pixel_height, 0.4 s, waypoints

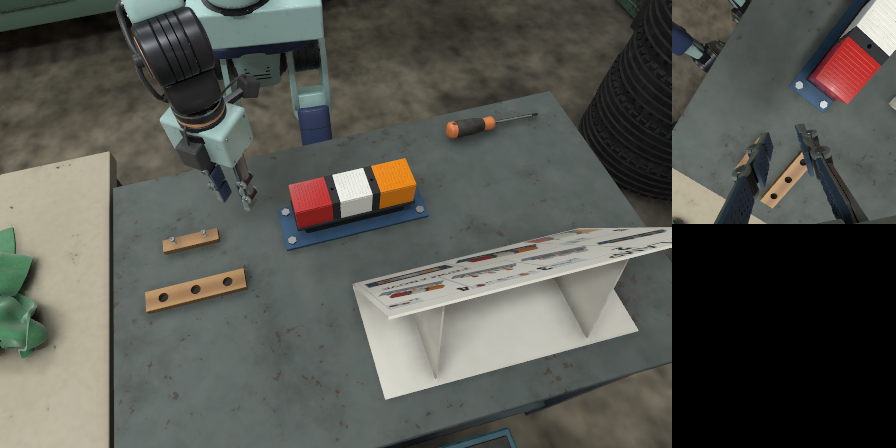R -185 594 406, 0 100 0, 92 0 -39, 36. Camera 720, -3 86 50, 100 4 0

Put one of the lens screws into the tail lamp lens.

R195208101500459501494
